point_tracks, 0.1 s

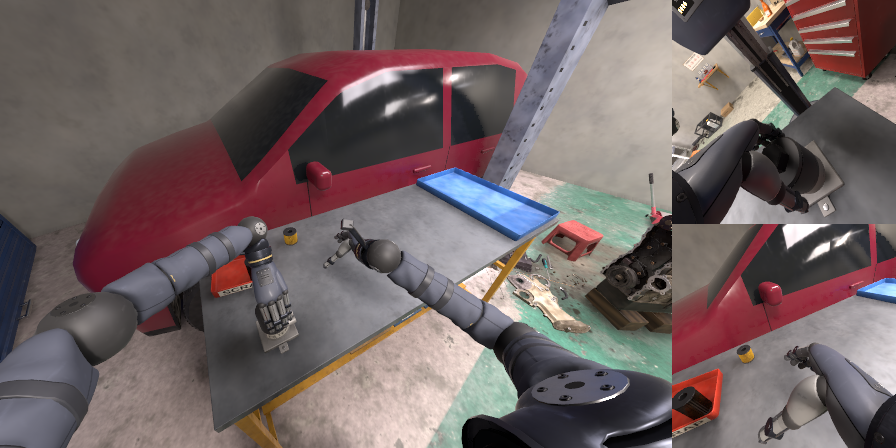R -8 80 679, -68 42 60, 29 -59 75, 96, tips 15 -12 123, 21 106 124, 4 106 125, -12 107 122, -28 104 102. L -178 233 601, 0 79 62, -44 -55 71, 93, tips 16 7 124, 21 -100 125, 4 -100 126, -13 -102 122, -28 -98 105. Base. Camera 656, 0 -79 -62
0: (362.0, 233.9, 0.607)
1: (326.1, 263.4, 0.636)
2: (337.6, 237.2, 0.723)
3: (0.015, -0.012, 0.123)
4: (0.021, 0.106, 0.124)
5: (0.004, 0.106, 0.125)
6: (-0.012, 0.107, 0.122)
7: (-0.028, 0.104, 0.102)
10: (259.5, 281.8, 0.527)
11: (264.1, 293.5, 0.641)
12: (273.7, 328.4, 0.561)
13: (0.016, 0.007, 0.124)
14: (0.021, -0.100, 0.125)
15: (0.004, -0.100, 0.126)
16: (-0.013, -0.102, 0.122)
17: (-0.028, -0.098, 0.105)
base: (0.000, 0.000, 0.000)

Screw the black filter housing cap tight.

0: (362.1, 233.8, 0.607)
1: (326.1, 263.4, 0.636)
2: (337.7, 237.2, 0.723)
3: (0.015, -0.013, 0.123)
6: (-0.012, 0.106, 0.122)
7: (-0.028, 0.105, 0.102)
10: (257.9, 277.0, 0.517)
11: (262.7, 289.2, 0.632)
12: (272.8, 325.3, 0.550)
13: (0.015, 0.013, 0.123)
14: (0.021, -0.106, 0.124)
15: (0.004, -0.107, 0.125)
16: (-0.012, -0.107, 0.121)
17: (-0.028, -0.105, 0.102)
